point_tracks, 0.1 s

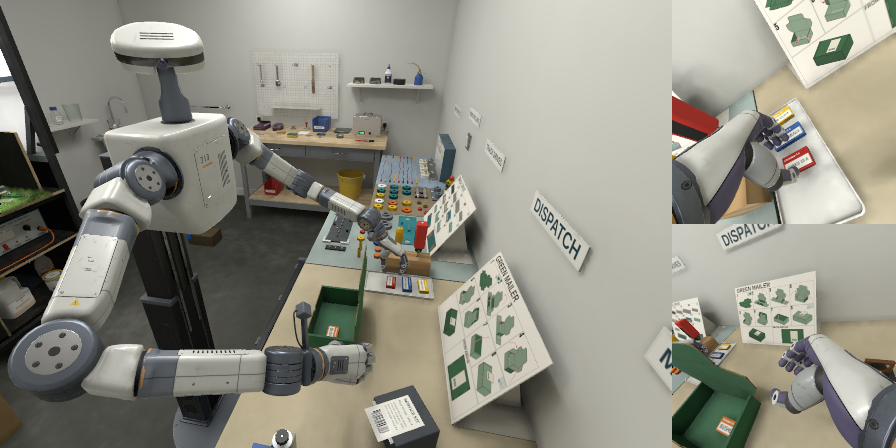R 35 283 741, 12 18 98, 99 8 -14, 36, tips 15 21 124, 21 73 125, 4 72 125, -13 73 122, -27 75 109. L 217 179 1239, -3 93 37, -98 -10 16, 43, tips 15 -18 124, 21 -76 125, 4 -76 125, -13 -76 122, -28 -78 110. Base. Camera 812, 1 -88 -47
0: (345.5, 358.0, 0.624)
1: (338.3, 344.2, 0.745)
2: (362.6, 347.6, 0.737)
3: (0.015, 0.021, 0.124)
4: (0.021, 0.073, 0.125)
5: (0.004, 0.072, 0.125)
6: (-0.013, 0.073, 0.122)
7: (-0.027, 0.075, 0.109)
10: (394.7, 241.2, 1.195)
11: (383.3, 268.4, 1.244)
12: (399.8, 270.4, 1.234)
13: (0.015, -0.018, 0.124)
14: (0.021, -0.076, 0.125)
15: (0.004, -0.076, 0.125)
16: (-0.013, -0.076, 0.122)
17: (-0.028, -0.078, 0.110)
base: (0.000, 0.000, 0.000)

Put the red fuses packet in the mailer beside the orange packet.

0: (345.5, 358.0, 0.624)
1: (338.2, 344.2, 0.745)
2: (362.6, 347.6, 0.737)
5: (0.004, 0.073, 0.125)
6: (-0.013, 0.072, 0.121)
10: (394.2, 245.9, 1.203)
11: (382.9, 272.8, 1.253)
12: (399.2, 274.9, 1.242)
13: (0.014, -0.018, 0.124)
14: (0.021, -0.075, 0.125)
15: (0.004, -0.075, 0.125)
16: (-0.013, -0.075, 0.121)
17: (-0.028, -0.078, 0.109)
